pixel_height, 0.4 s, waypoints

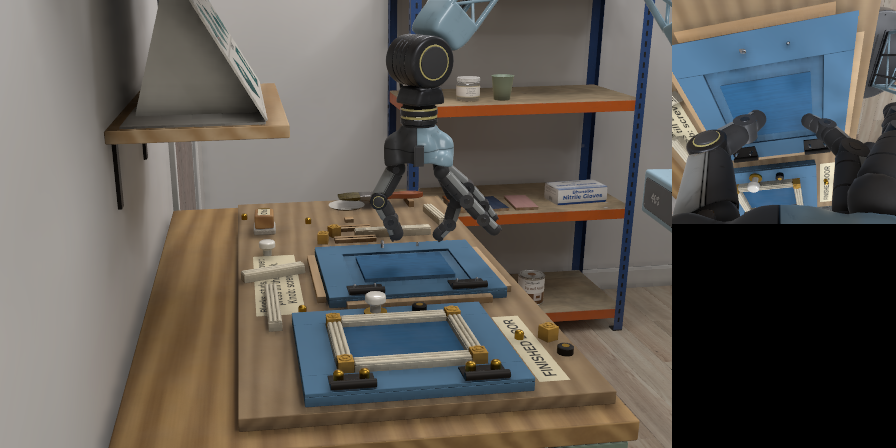R 132 407 1279, 1 100 -1, 100 -1 -8, 48, tips 0 -37 176, 30 124 157, 0 35 178, -30 122 159. Base. Camera 507, 0 30 95, 100 1 0

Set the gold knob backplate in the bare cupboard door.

R357204105501529501501t500500500i500500500m500500500r500502498 B500500500
